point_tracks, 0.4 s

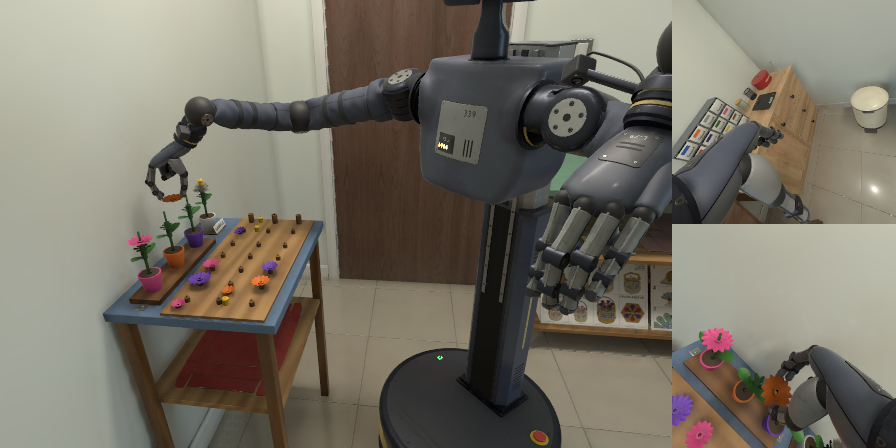R -420 -79 1093, 4 91 42, -100 6 -3, 40, tips 15 20 124, 24 74 125, 6 76 125, -10 43 56, -22 41 51. L 235 43 415, 5 90 43, 85 -26 46, 96, tips 15 12 123, 21 -106 124, 4 -106 125, -13 -107 122, -28 -104 102. Base. Camera 588, -5 -90 -43
0: (160.4, 145.8, 1.042)
1: (182.3, 191.2, 1.094)
2: (158.6, 192.6, 1.092)
3: (0.015, 0.020, 0.124)
4: (0.024, 0.074, 0.125)
5: (0.006, 0.076, 0.125)
6: (-0.010, 0.043, 0.056)
7: (-0.022, 0.041, 0.051)
10: (604.7, 146.2, 0.364)
11: (610.2, 249.9, 0.442)
12: (540.2, 287.3, 0.388)
13: (0.015, 0.012, 0.123)
14: (0.021, -0.106, 0.124)
15: (0.004, -0.106, 0.125)
16: (-0.013, -0.107, 0.122)
17: (-0.028, -0.104, 0.102)
base: (0.000, 0.000, 0.000)

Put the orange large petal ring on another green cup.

0: (149.4, 152.2, 1.025)
1: (169.5, 198.3, 1.075)
2: (151.4, 199.6, 1.073)
3: (0.016, 0.036, 0.120)
4: (0.023, 0.067, 0.124)
5: (0.006, 0.067, 0.123)
6: (-0.010, 0.042, 0.057)
10: (604.6, 146.9, 0.364)
11: (610.1, 250.4, 0.442)
12: (540.0, 288.0, 0.388)
